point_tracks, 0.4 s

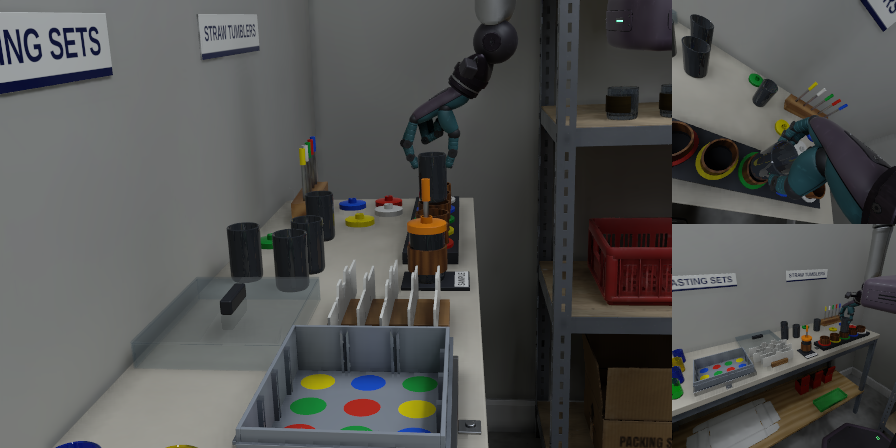R 175 -116 1419, 6 97 25, -94 -4 35, 45, tips 15 16 124, 24 77 125, 6 76 125, -10 42 56, -22 42 51. Base. Camera 385, -5 -97 -25
0: (429.4, 93.3, 1.389)
1: (448.6, 159.7, 1.408)
2: (413.9, 159.5, 1.430)
3: (0.015, 0.016, 0.124)
4: (0.024, 0.077, 0.125)
5: (0.006, 0.076, 0.125)
6: (-0.010, 0.042, 0.056)
7: (-0.022, 0.042, 0.051)
base: (0.000, 0.000, 0.000)

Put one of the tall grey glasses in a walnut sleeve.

0: (429.6, 109.5, 1.396)
1: (444.8, 175.3, 1.417)
2: (417.9, 174.9, 1.435)
3: (0.016, 0.034, 0.121)
4: (0.023, 0.068, 0.124)
5: (0.006, 0.066, 0.123)
6: (-0.010, 0.042, 0.057)
